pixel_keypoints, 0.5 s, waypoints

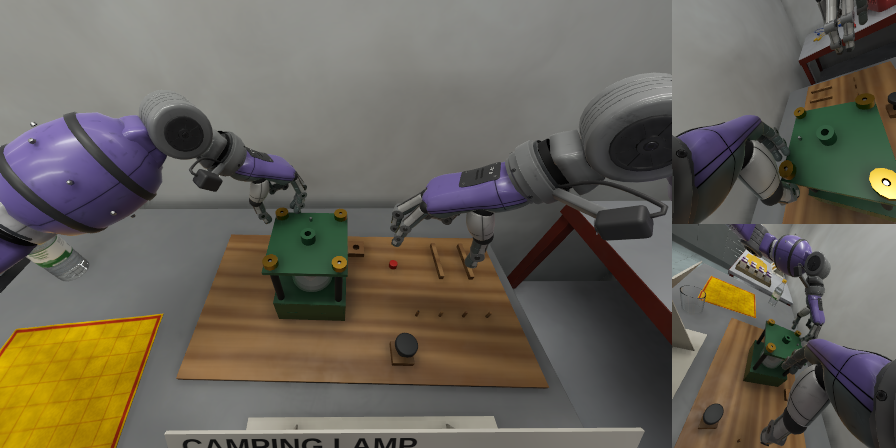R 140 33 374, 0 68 73, -91 -31 29, 87, tips 16 -3 124, 24 99 126, 7 100 125, -10 40 66. L -104 -24 501, 0 68 73, -82 41 -39, 42, tips 15 -19 124, 24 -75 125, 7 -76 126, -10 -40 66. Base. Head 0 47. Camera 1288, 0 -68 -73

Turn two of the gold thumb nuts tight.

R628431500622545516574522485t499518500i500479500m500477500r500500499 L434398500429490498460469502t500500500r500500500
